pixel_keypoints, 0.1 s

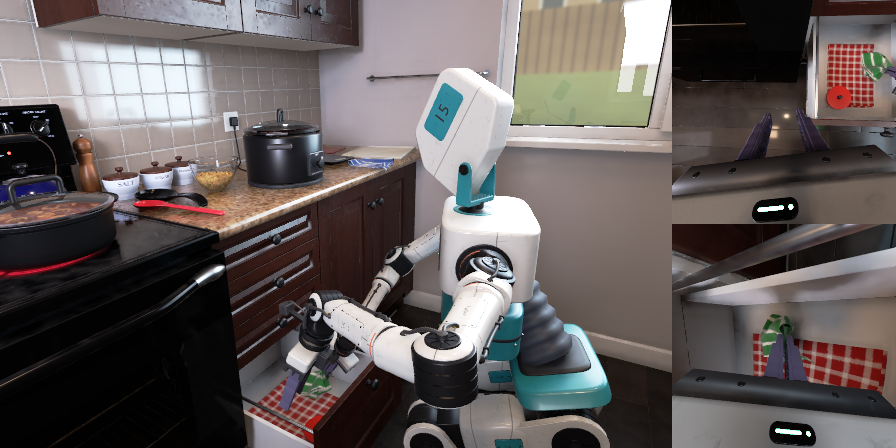R -33 520 1489, -33 67 66, 64 68 -36, 4. L -98 381 934, -31 85 43, 40 -29 87, 45. Base. Camera 1226, -3 -95 -31

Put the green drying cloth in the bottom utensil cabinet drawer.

R502694500490716498492721501 B500500500
